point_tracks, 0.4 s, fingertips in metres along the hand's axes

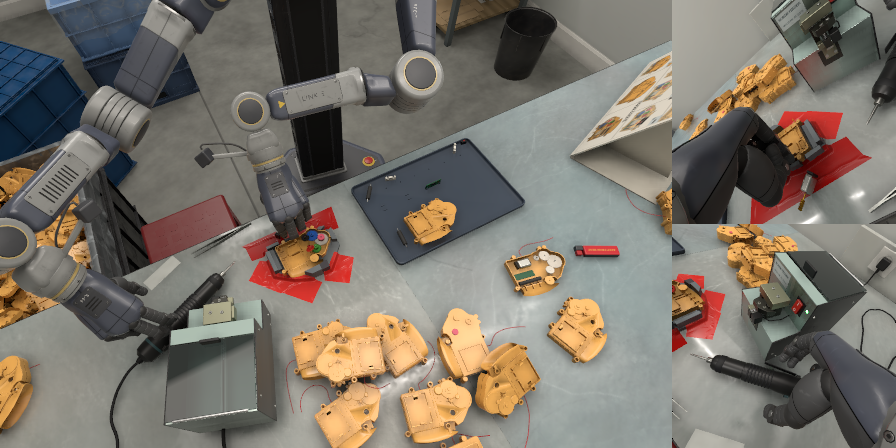R -309 140 696, 17 24 96, 73 62 -28, 60, tips 15 10 124, 23 84 125, 6 85 125, -10 40 66, -21 39 60. L -99 19 802, 9 61 78, -39 -70 60, 0, tips 21 -44 80, 18 -45 124, 6 -43 75, -10 -40 66, -22 -39 60. Base. Camera 738, -4 -51 -86
0: (103.4, 300.8, 0.581)
1: (139.1, 289.4, 0.707)
2: (167.8, 321.1, 0.684)
3 thumb: (0.015, 0.010, 0.124)
4 index: (0.023, 0.084, 0.125)
5 middle: (0.006, 0.085, 0.125)
6 ring: (-0.010, 0.040, 0.066)
7 little: (-0.021, 0.039, 0.060)
10: (271.2, 191.2, 0.708)
11: (282.7, 228.8, 0.808)
12: (286.0, 236.1, 0.796)
13 thumb: (0.021, -0.044, 0.080)
14 index: (0.018, -0.045, 0.124)
15 middle: (0.006, -0.043, 0.075)
16 ring: (-0.010, -0.040, 0.066)
17 little: (-0.022, -0.039, 0.060)
base: (0.000, 0.000, 0.000)

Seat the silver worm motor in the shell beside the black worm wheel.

0: (103.4, 301.0, 0.581)
1: (139.1, 289.5, 0.708)
2: (167.9, 321.3, 0.685)
4 index: (0.024, 0.085, 0.125)
7 little: (-0.021, 0.040, 0.059)
10: (271.2, 192.4, 0.710)
11: (282.7, 229.7, 0.811)
12: (285.9, 237.1, 0.799)
14 index: (0.017, -0.048, 0.125)
17 little: (-0.023, -0.039, 0.061)
